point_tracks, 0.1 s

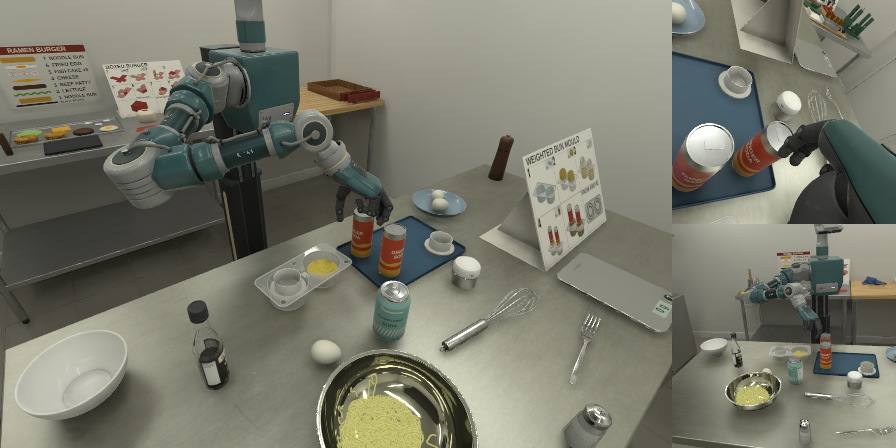R 54 -15 748, -4 84 55, 100 4 1, 72, tips 15 3 124, 24 90 125, 6 90 125, -10 40 66, -22 39 59. Base. Camera 568, 3 -84 -55
0: (363.7, 165.7, 0.682)
1: (338.5, 215.4, 0.747)
2: (380.0, 216.9, 0.748)
3: (0.015, 0.003, 0.124)
4: (0.024, 0.090, 0.125)
5: (0.006, 0.090, 0.125)
6: (-0.010, 0.040, 0.066)
7: (-0.022, 0.039, 0.059)
base: (0.000, 0.000, 0.000)

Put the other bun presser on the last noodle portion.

0: (386.1, 159.5, 0.701)
1: (359.8, 208.7, 0.766)
2: (400.4, 210.0, 0.767)
3: (0.015, 0.004, 0.124)
6: (-0.010, 0.040, 0.065)
7: (-0.021, 0.039, 0.059)
